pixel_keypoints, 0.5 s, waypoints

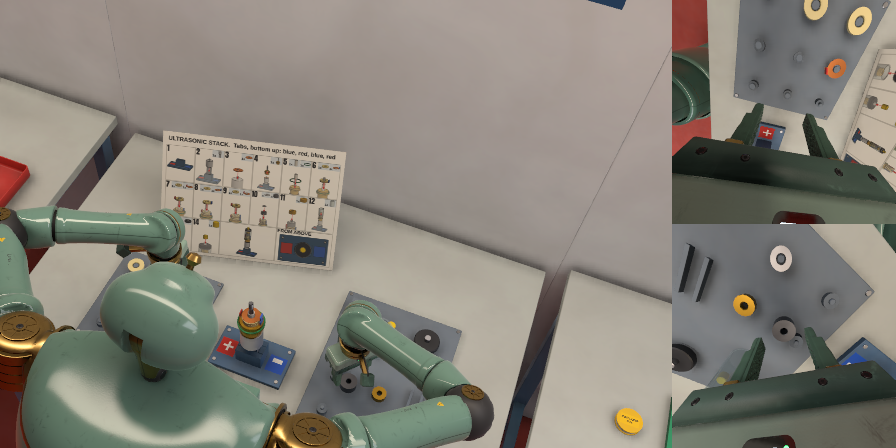R 31 319 1751, -7 61 79, -89 33 -33, 56. L -353 140 1757, -6 61 79, 31 -74 59, 56. Base. Camera 1641, 7 -60 -79

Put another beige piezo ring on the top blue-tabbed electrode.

R518680500 L273540555289566552273606553 B500500500
